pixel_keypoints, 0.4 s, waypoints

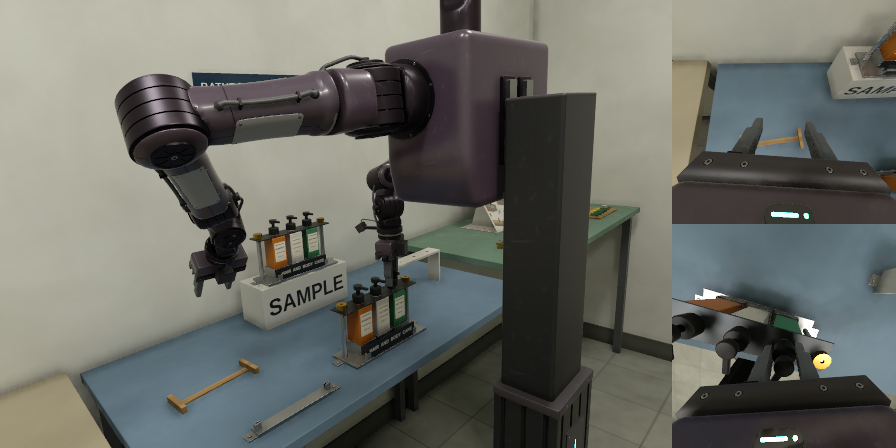R 154 154 1213, 7 97 22, 44 -23 87, 31. L -281 144 1005, -32 65 69, 82 -18 55, 60. Base. Camera 589, -7 -97 -22

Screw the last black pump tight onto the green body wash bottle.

R552520500547584515561581486 L384545500394586500360599500 B500500500
